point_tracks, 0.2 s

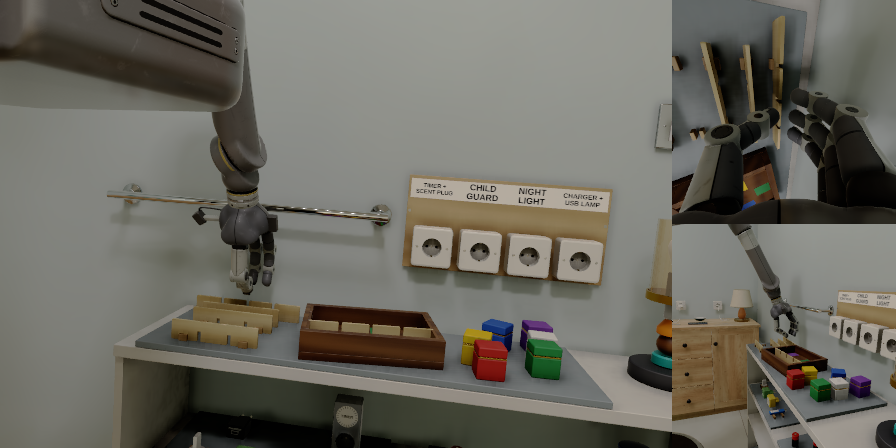R -177 114 1086, -1 89 46, 18 -45 87, 12, tips 0 -18 175, 30 17 178, 0 17 178, -30 17 178. Camera 323, 7 -99 -9
0: (244.5, 226.8, 1.031)
1: (246.3, 282.7, 1.072)
2: (251.2, 274.2, 1.100)
3: (0.000, -0.018, 0.175)
4: (0.030, 0.017, 0.178)
5: (0.000, 0.017, 0.178)
6: (-0.030, 0.017, 0.178)

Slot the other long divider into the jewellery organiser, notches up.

0: (237.7, 231.9, 1.042)
1: (239.8, 286.8, 1.084)
2: (244.8, 278.3, 1.112)
4: (0.030, 0.016, 0.178)
5: (0.000, 0.016, 0.178)
6: (-0.030, 0.016, 0.178)
